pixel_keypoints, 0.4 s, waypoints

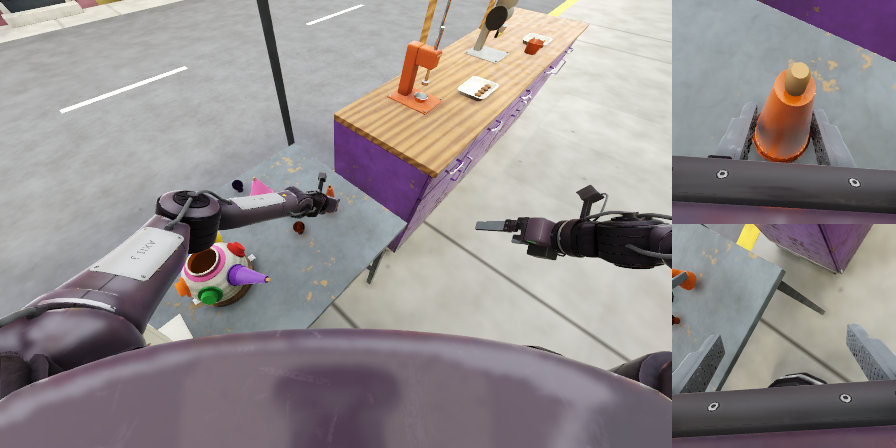R 399 22 544, -26 -3 96, 92 28 26, 110. L -22 -98 898, 26 -17 95, 93 31 -20, 47. Base. Head 0 57. Camera 1560, 0 -54 -84

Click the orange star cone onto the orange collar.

R722518496642501497681522497 L483466499499465501487460498 B500500500
